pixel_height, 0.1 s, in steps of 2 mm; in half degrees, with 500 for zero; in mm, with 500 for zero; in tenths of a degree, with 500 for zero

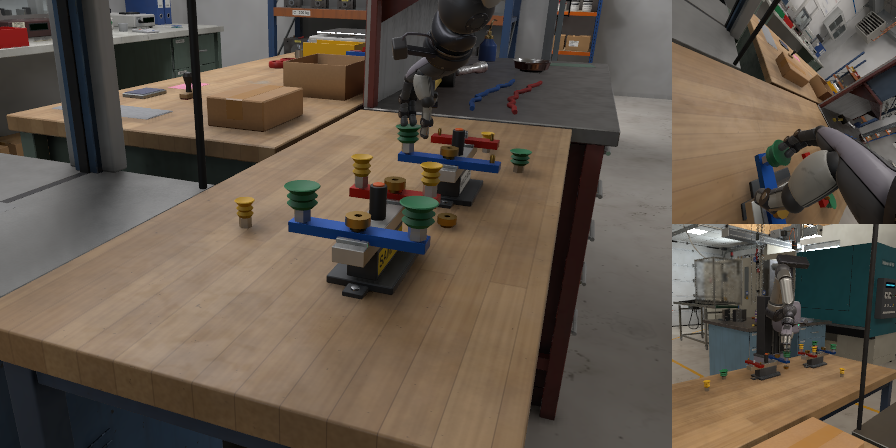R 123 195 900, -1 100 3, -24 -3 97, 53, tips 13 7 104, 20 73 105, 5 73 104, -8 34 55. Base. Camera 1204, 1 37 93, 100 -2 0

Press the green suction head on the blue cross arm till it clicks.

R416133498497500499499t500500500i500499500m500499502r500500500 B500500500
